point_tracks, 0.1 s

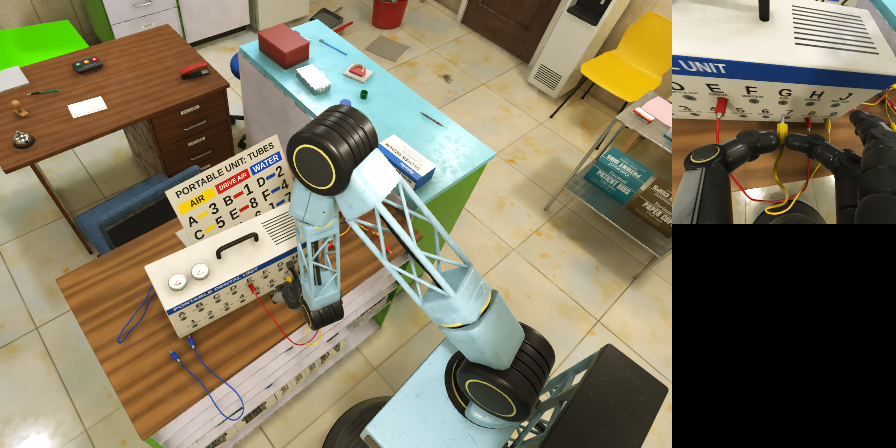R -132 173 1291, -36 -10 93, 86 -42 28, 5, tips 0 -17 159, 30 94 176, 0 11 161, -30 94 176. Base. Camera 1303, 9 -59 -80
0: (302.1, 291.5, 1.180)
1: (286.6, 283.3, 1.287)
2: (294.2, 279.4, 1.295)
3: (0.000, -0.017, 0.159)
4: (0.030, 0.094, 0.176)
5: (0.000, 0.011, 0.161)
6: (-0.030, 0.094, 0.176)
base: (0.000, 0.000, 0.000)

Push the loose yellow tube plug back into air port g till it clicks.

0: (298.9, 290.3, 1.210)
1: (285.5, 282.1, 1.320)
2: (291.4, 279.1, 1.325)
3: (0.000, -0.001, 0.148)
5: (0.000, -0.014, 0.144)
6: (-0.030, 0.095, 0.176)
